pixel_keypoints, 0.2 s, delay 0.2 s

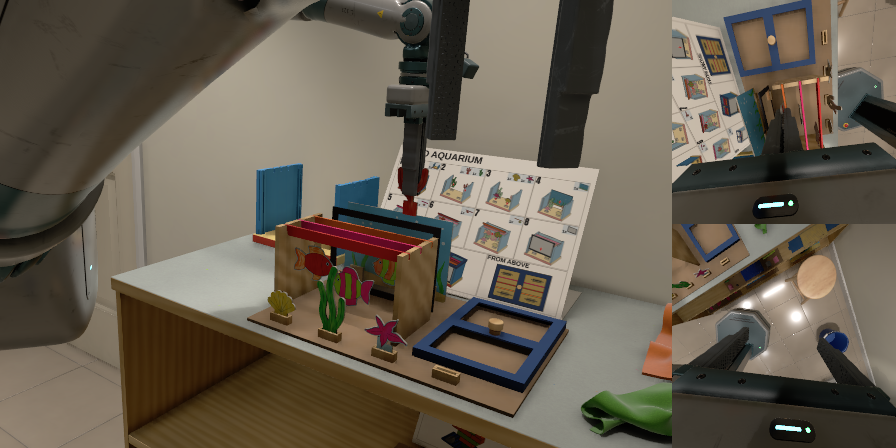R 111 -63 403, -5 97 26, 34 26 -90, 128. L 126 -61 945, -4 96 26, -57 19 -80, 2. Base. Camera 423, 5 -96 -26

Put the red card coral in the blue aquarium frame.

R674115501601350501727386500 L554307636548404635552402629 B500500500
